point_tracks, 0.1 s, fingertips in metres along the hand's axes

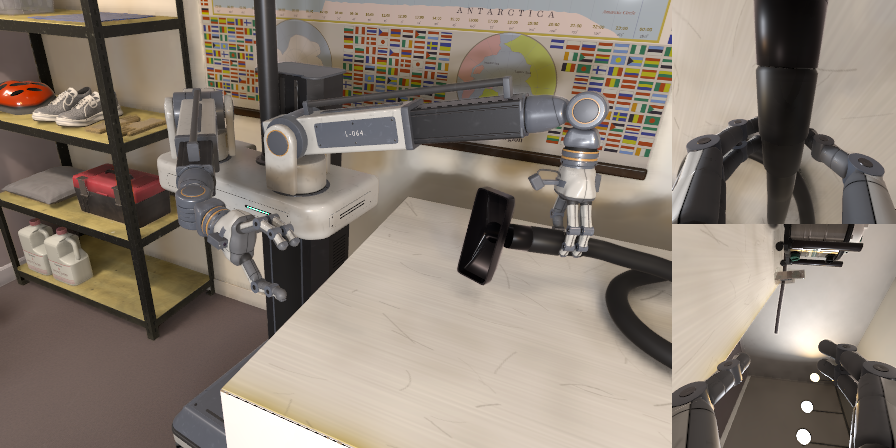R -83 66 767, 71 40 -58, 16 -90 -42, 75, tips 0 -47 146, 12 45 146, -12 45 146. L 427 36 936, -3 95 30, 3 -29 95, 39, tips 0 27 145, 12 -28 147, -12 -29 146. Camera 558, 1 -89 -45
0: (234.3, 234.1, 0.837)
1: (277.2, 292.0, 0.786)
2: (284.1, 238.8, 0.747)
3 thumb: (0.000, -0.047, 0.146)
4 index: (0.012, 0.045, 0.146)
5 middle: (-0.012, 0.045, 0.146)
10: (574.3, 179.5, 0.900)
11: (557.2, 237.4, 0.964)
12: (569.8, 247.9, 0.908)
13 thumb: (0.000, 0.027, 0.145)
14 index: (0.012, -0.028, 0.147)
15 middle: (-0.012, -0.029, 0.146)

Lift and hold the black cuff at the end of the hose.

0: (247.3, 232.9, 0.845)
1: (292.6, 289.3, 0.798)
2: (300.2, 236.6, 0.759)
10: (558.3, 179.2, 0.885)
11: (541.2, 238.2, 0.944)
12: (553.6, 246.9, 0.903)
13 thumb: (0.000, -0.011, 0.125)
14 index: (0.012, 0.005, 0.134)
15 middle: (-0.012, 0.005, 0.134)
